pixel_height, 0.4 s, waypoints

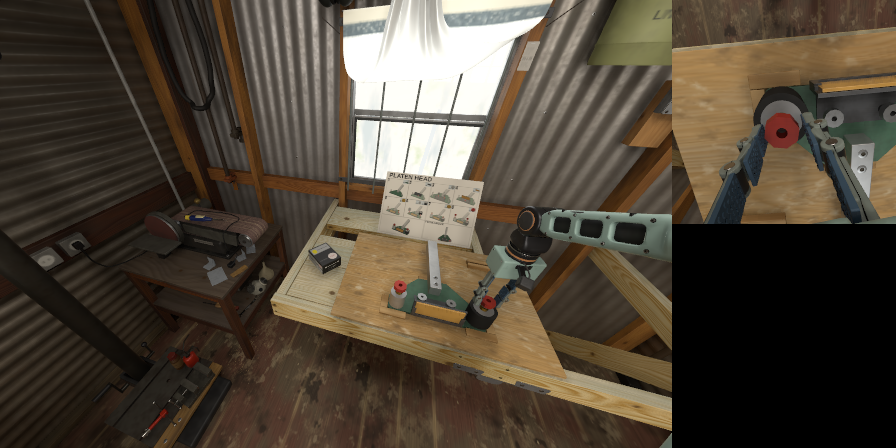R 445 558 404, -1 100 3, -99 -1 12, 45. Base. Camera 688, 0 58 81, 100 0 0

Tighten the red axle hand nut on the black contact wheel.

R488298130500399498500 B500500500
